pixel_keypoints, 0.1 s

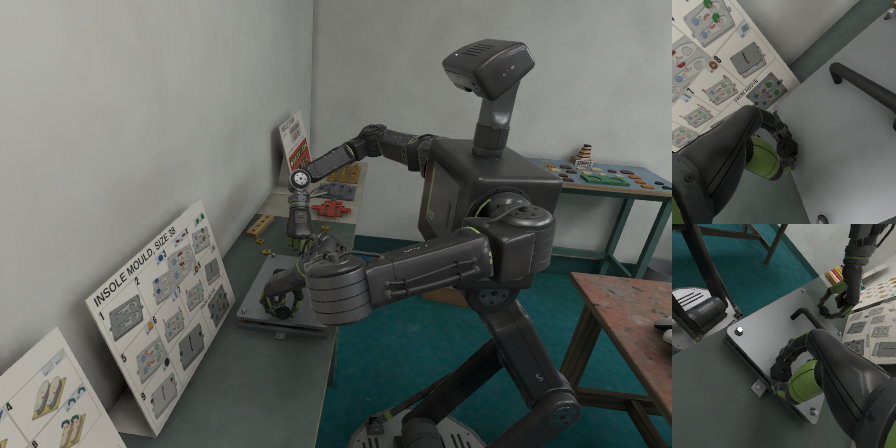R -93 93 1265, -5 89 45, 16 45 -88, 26, tips 14 25 124, 24 65 125, 7 67 125, -10 40 58, -21 40 53. L -128 211 1017, -5 90 43, 98 13 -15, 26, tips 15 -25 124, 24 -66 125, 6 -67 125, -10 -41 58, -21 -41 53. Base. Camera 699, 5 -90 -44

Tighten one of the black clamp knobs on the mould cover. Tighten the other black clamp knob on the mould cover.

R469490501470540495467547506t504523493i498488496m499489496r500501499l500500500 L447565499451632495442624505t501478494i498509498m500511496r500499499l500499498 B500500500
